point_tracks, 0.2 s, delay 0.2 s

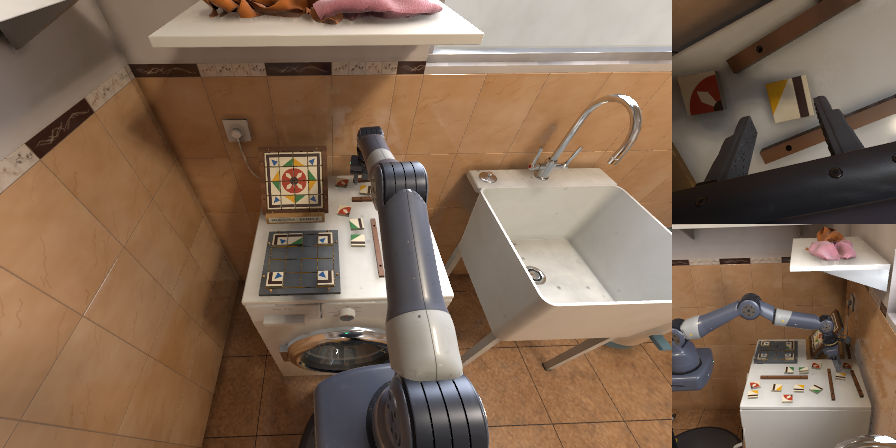R 108 -157 1012, 3 42 91, 99 9 -7, 56. Base. Camera 711, 0 -66 -75
0: (366.7, 160.2, 0.903)
1: (354.0, 179.7, 1.015)
2: (374.6, 181.3, 1.009)
base: (0.000, 0.000, 0.000)

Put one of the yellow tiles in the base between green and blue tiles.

0: (367.3, 162.8, 0.925)
1: (355.7, 180.9, 1.039)
2: (375.8, 183.1, 1.030)
